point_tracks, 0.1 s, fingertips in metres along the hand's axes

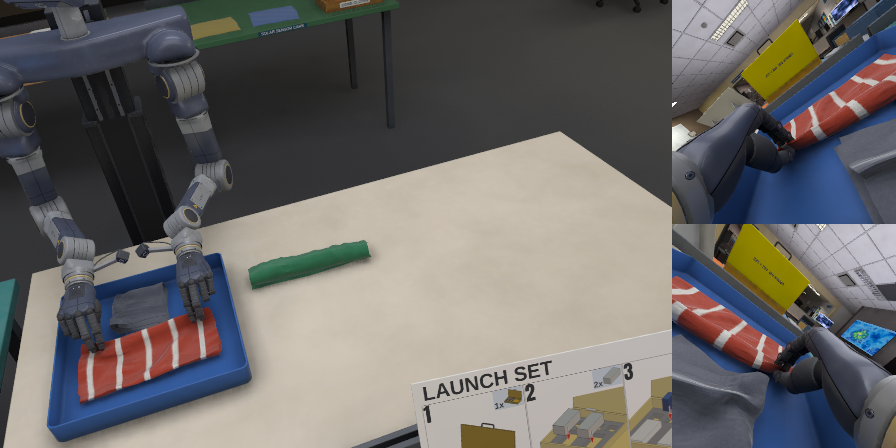R -514 261 1212, 26 96 5, 20 0 -98, 1, tips 17 37 125, 24 53 125, 7 53 125, -10 43 56, -22 42 51. L -309 204 1253, 25 97 6, -20 0 98, 1, tips 16 -34 124, 24 -49 125, 6 -50 125, -10 -43 56, -22 -42 51. Base. Camera 916, -10 -79 -60
0: (80.6, 290.6, 1.205)
1: (97.3, 343.0, 1.222)
2: (95.2, 345.1, 1.201)
3 thumb: (0.017, 0.037, 0.125)
4 index: (0.024, 0.053, 0.125)
5 middle: (0.007, 0.053, 0.125)
6 ring: (-0.010, 0.043, 0.056)
7 little: (-0.022, 0.042, 0.051)
10: (181.6, 262.6, 1.246)
11: (196.4, 313.7, 1.263)
12: (196.0, 315.2, 1.242)
13 thumb: (0.016, -0.034, 0.124)
14 index: (0.024, -0.049, 0.125)
15 middle: (0.006, -0.050, 0.125)
16 ring: (-0.010, -0.043, 0.056)
17 little: (-0.022, -0.042, 0.051)
base: (0.000, 0.000, 0.000)

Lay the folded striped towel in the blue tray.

0: (80.3, 290.4, 1.204)
1: (97.0, 342.9, 1.220)
2: (95.0, 344.9, 1.201)
3 thumb: (0.016, 0.053, 0.119)
4 index: (0.022, 0.046, 0.122)
5 middle: (0.006, 0.047, 0.122)
6 ring: (-0.011, 0.043, 0.056)
7 little: (-0.021, 0.042, 0.051)
10: (181.9, 262.4, 1.245)
11: (196.7, 313.5, 1.262)
12: (196.3, 315.0, 1.242)
13 thumb: (0.016, -0.049, 0.119)
14 index: (0.022, -0.043, 0.123)
15 middle: (0.005, -0.043, 0.122)
16 ring: (-0.011, -0.043, 0.056)
